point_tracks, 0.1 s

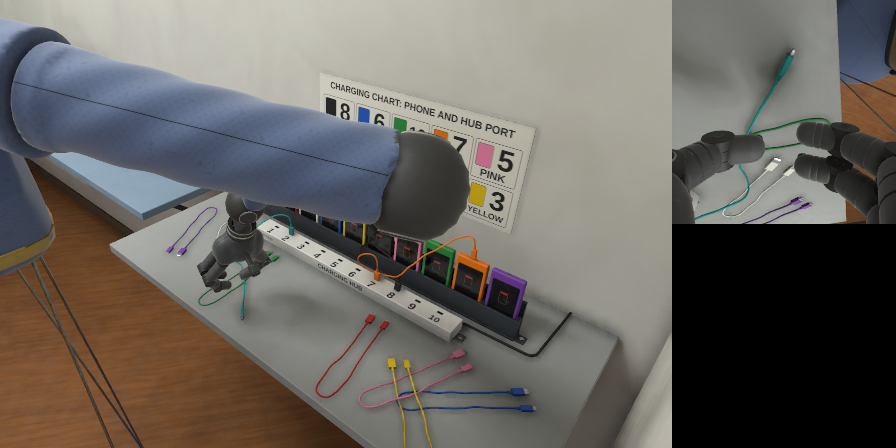R -241 129 1149, -25 64 73, -85 21 -48, 25, tips 0 -28 159, 15 20 160, -15 20 160. Base. Camera 1661, 1 -84 -54
0: (237.0, 247.5, 1.061)
1: (240.8, 275.8, 1.160)
2: (222.4, 281.0, 1.138)
3: (0.000, -0.028, 0.159)
4: (0.015, 0.020, 0.160)
5: (-0.015, 0.020, 0.160)
base: (0.000, 0.000, 0.000)

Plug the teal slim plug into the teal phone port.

0: (240.6, 246.2, 1.063)
1: (239.6, 275.4, 1.158)
2: (228.0, 284.5, 1.131)
3: (0.000, -0.023, 0.157)
4: (0.015, 0.014, 0.158)
5: (-0.015, 0.015, 0.158)
